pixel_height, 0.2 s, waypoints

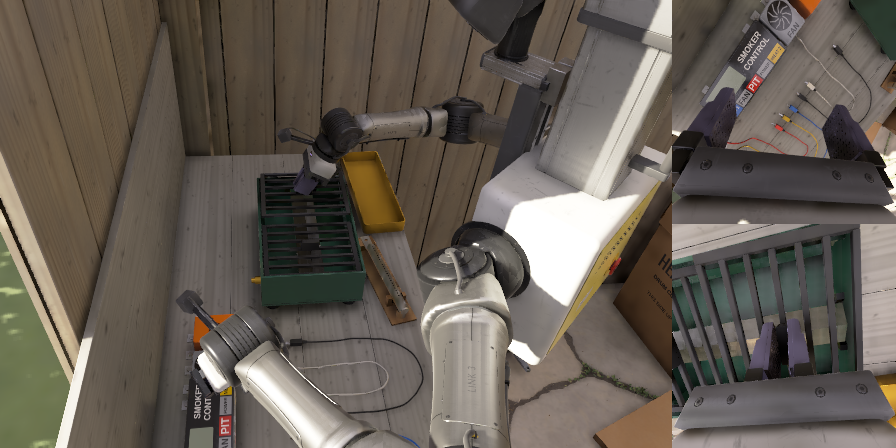R -26 812 1043, -47 88 -6, -12 0 99, 12. L -103 716 480, -14 89 44, 80 -16 58, 94. Base. Camera 965, 4 66 75, 100 -6 0

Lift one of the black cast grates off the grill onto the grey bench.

R300168179500506501488 L234363249 B500500500
